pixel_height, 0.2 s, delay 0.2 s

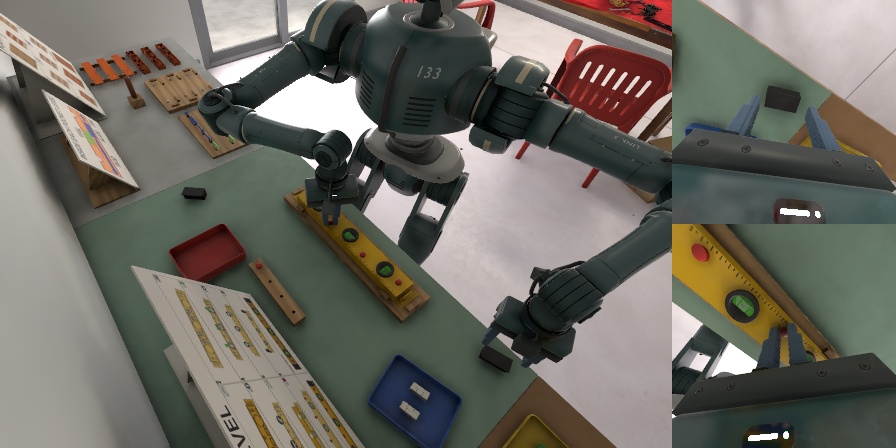R 17 653 547, 1 100 0, -99 1 -16, 12. L 347 645 239, 0 100 0, 84 0 -54, 63. Base. Camera 707, 4 77 63, 100 -5 0

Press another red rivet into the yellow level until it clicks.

R329218053500500500515 L506348062 B500500500
